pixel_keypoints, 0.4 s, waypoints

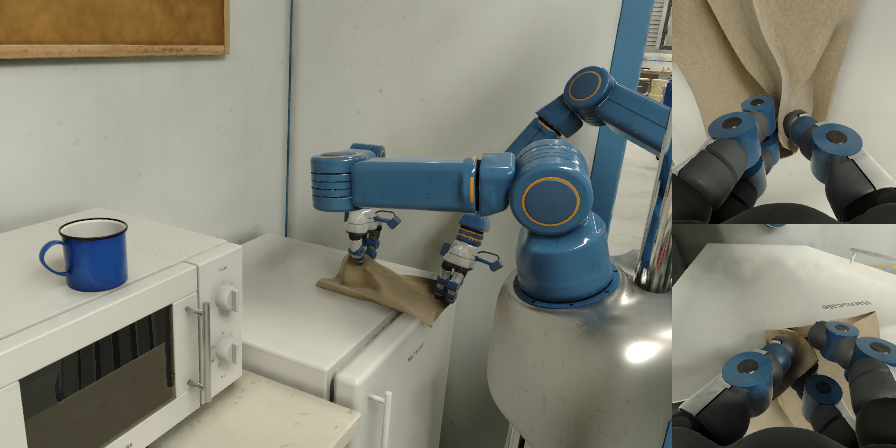R 258 152 1372, -31 94 10, -45 -6 -89, 0, tips 0 -2 115, 15 27 117, -18 13 121. L 59 68 1384, -4 95 30, -49 24 -84, 0, tips 0 10 118, 15 -12 121, -16 -11 121. Camera 1426, 5 -95 -31

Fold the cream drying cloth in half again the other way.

R630524500t500501500i500500500m503493498 L521465482517544483521540483t500485490i500514493m501513493
